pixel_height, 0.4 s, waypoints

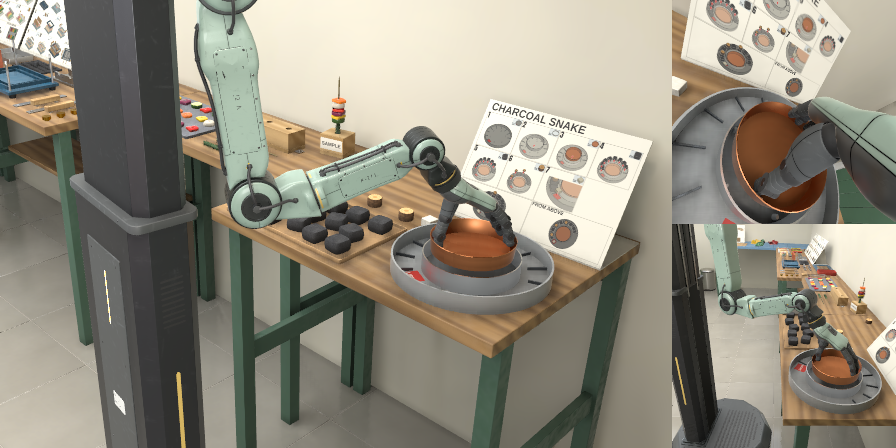R 295 761 1528, 1 100 0, 95 -1 32, 115, tips 31 -1 150, 31 147 138, 6 149 146, -17 142 141. Base. Camera 836, 1 43 90, 100 -3 0

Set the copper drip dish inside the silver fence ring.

R464254044500500499500t506473491i501503498m500511494r494512493 B500500500
